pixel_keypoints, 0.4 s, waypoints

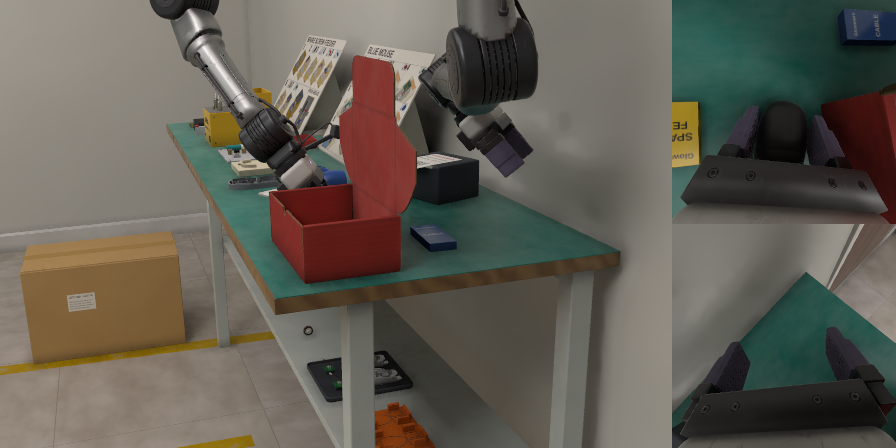R 297 -108 1286, 65 76 -3, -36 27 -89, 94. L -8 -28 1388, 66 74 14, -4 22 -98, 59. Base. Camera 395, -3 -96 -28

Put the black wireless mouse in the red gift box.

R630319500 L428340473477419483475410477 B500500500
